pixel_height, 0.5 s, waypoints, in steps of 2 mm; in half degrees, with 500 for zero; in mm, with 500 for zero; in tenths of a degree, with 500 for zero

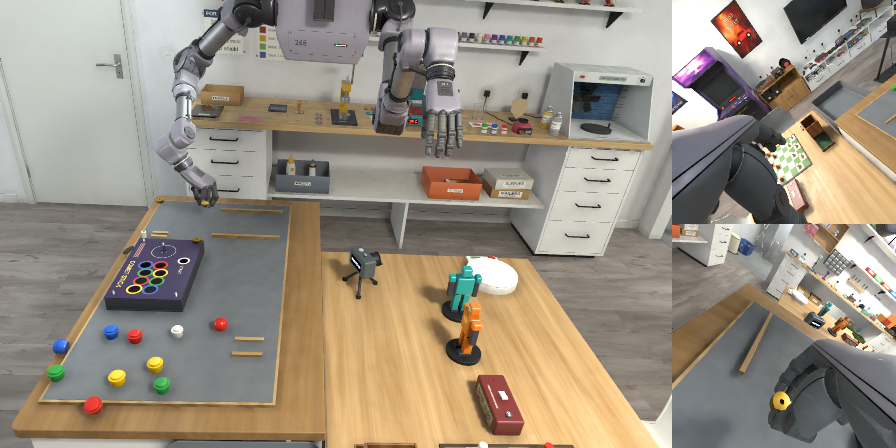R -394 771 1488, -1 100 0, 99 1 -14, 18, tips 15 28 124, 22 62 125, 5 62 125, -12 41 59, -27 38 54. L 238 361 1064, 0 100 0, -1 0 100, 96, tips 15 12 123, 26 -105 124, 5 -106 125, -16 -106 122, -40 -102 103. Base. Camera 1723, 3 48 87, 100 -7 0

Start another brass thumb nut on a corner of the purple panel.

R199212484499529501485t501508498i500495499m500496499r500502497l500501498 L428141681 B500500500
